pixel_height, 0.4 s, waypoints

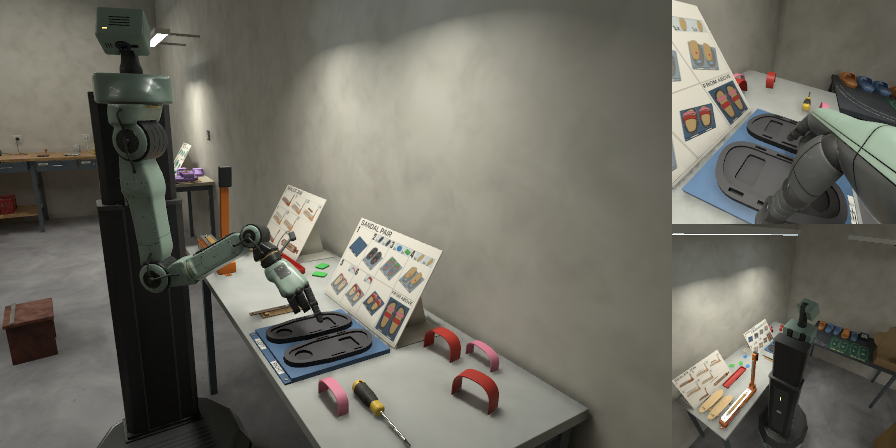R -73 564 1154, 36 91 19, 48 0 -88, 83, tips 20 -13 147, 20 125 148, 8 52 90, -13 48 79. Base. Camera 644, 0 26 97, 100 -1 0

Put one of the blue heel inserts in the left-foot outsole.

R309299097500500500484t500512501i500487501m500500500r500500499 B500500500
